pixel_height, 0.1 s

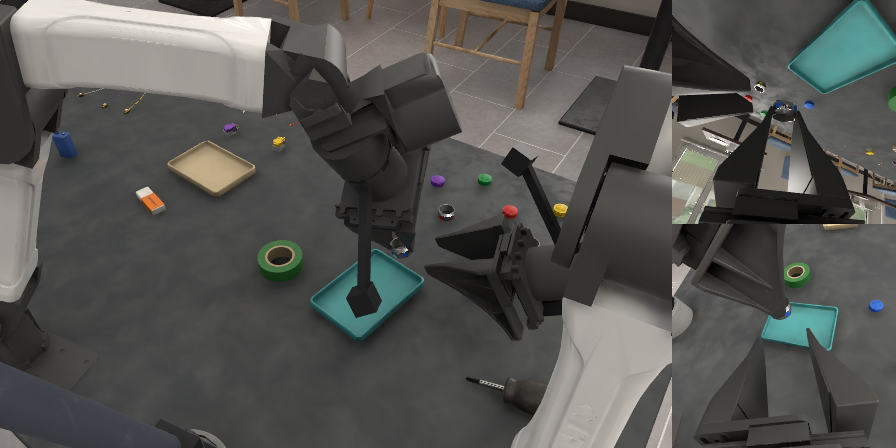R 99 457 447, -83 47 31, 37 3 93, 45. L 53 450 460, 36 83 43, -91 20 36, 23. Camera 580, -3 67 74, 100 4 0

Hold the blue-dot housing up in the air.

R423250122500501499501 L398242129500499500495
